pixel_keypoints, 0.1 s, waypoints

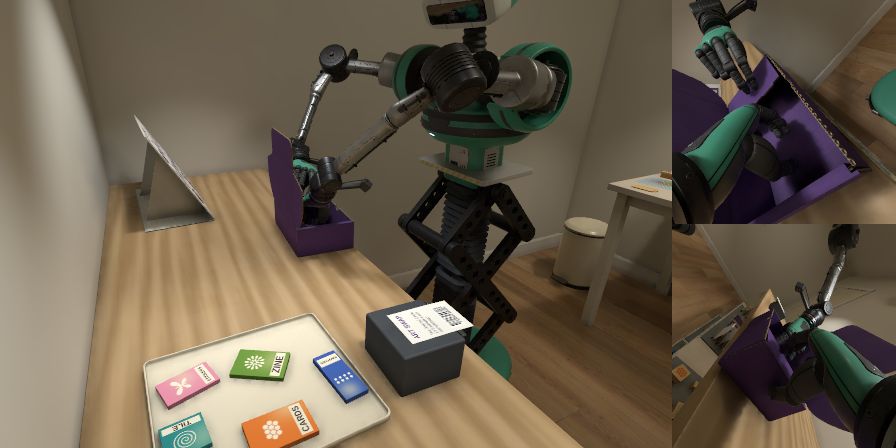R -92 -70 1190, -17 95 -26, 52 -14 -84, 53, tips 15 13 124, 23 83 125, 6 79 125, -10 41 60, -21 40 54. L -56 27 1092, -13 92 36, 28 38 -88, 41, tips 15 -18 124, 24 -74 125, 6 -75 125, -10 -40 66, -22 -39 59. Base. Camera 475, 1 -92 -39

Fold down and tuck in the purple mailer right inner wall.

R477410495461467497471464502t499505499i501497500m500498500r499501501l500501501 L485455503482527498477511505t500500500i501497501m500500500r500500500l500500500 B500500500
